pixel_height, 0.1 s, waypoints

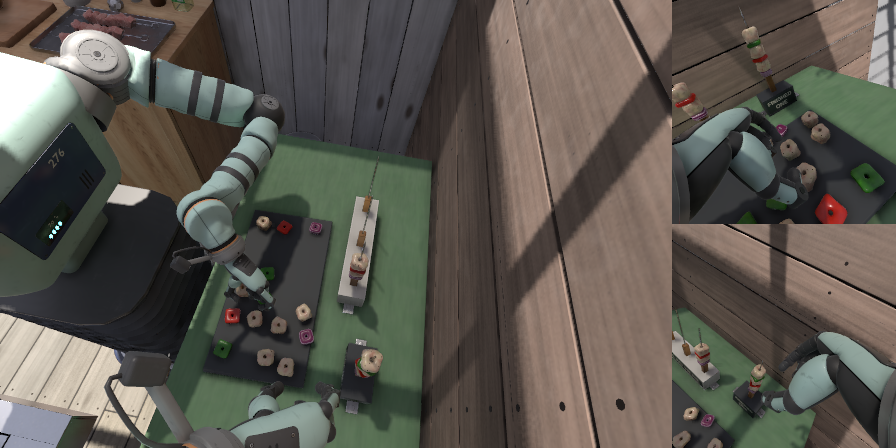R -17 378 22, -1 91 42, 100 0 1, 19, tips 13 17 104, 13 62 105, 5 36 62. L -138 651 187, -14 90 -41, -95 -1 30, 26, tips 13 -13 91, 13 -66 91, 6 -36 63. Base. Camera 751, 5 86 51, 100 -6 0

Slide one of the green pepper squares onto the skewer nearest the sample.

R299389373500500500501t500500500i500500500m500500499 L233322074498502500499t500500500i500500500m500500500 B500500500
